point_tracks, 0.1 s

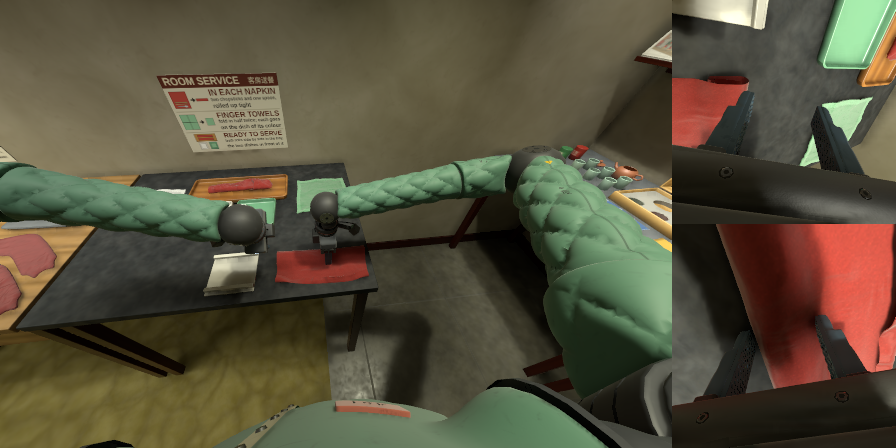R -29 100 761, -1 69 72, 12 72 -69, 56. L -213 35 671, -7 16 99, -9 -98 15, 54. Base. Head -7 46. Camera 1433, 1 -69 -72
0: (325.8, 228.6, 0.674)
1: (325.4, 243.6, 0.787)
2: (327.4, 261.7, 0.735)
10: (252.4, 229.7, 0.553)
11: (263.5, 222.6, 0.677)
12: (264.5, 247.1, 0.666)
base: (0.000, 0.000, 0.000)
head: (-0.122, 0.800)

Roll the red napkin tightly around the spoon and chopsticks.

0: (325.7, 229.3, 0.672)
1: (325.4, 244.5, 0.784)
2: (327.4, 262.0, 0.735)
10: (252.3, 229.7, 0.553)
11: (263.5, 222.6, 0.677)
12: (264.5, 247.2, 0.666)
head: (-0.123, 0.800)
